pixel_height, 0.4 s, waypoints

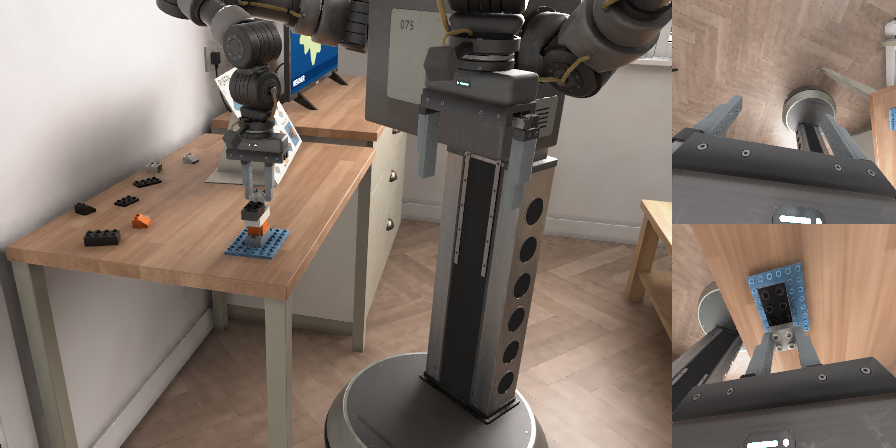R -143 413 1101, 0 100 1, -98 0 19, 30. L 148 209 609, 0 100 0, -62 0 79, 110. Base. Camera 516, 1 40 92, 100 -2 0

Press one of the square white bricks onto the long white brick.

R258197093500500500470 L466179308 B500500500
